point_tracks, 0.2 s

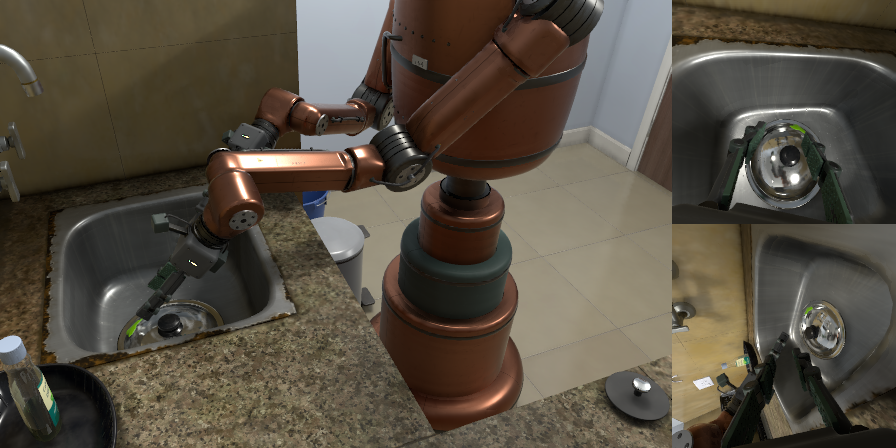R -247 -29 1133, -50 81 -32, 16 44 88, 31. L -332 130 1044, -65 62 45, 1 -58 82, 64. Camera 1540, 1 -82 -58
0: (242.8, 160.9, 1.171)
1: (205.0, 201.9, 1.110)
2: (214.1, 214.0, 1.156)
10: (187.9, 255.5, 0.991)
11: (158.7, 279.3, 1.079)
12: (146.3, 310.8, 1.010)

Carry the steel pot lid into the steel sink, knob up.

0: (242.9, 160.9, 1.171)
1: (205.0, 201.8, 1.110)
2: (214.2, 213.9, 1.156)
10: (172.2, 241.8, 0.930)
11: (142.7, 268.1, 1.018)
12: (128.3, 300.9, 0.950)
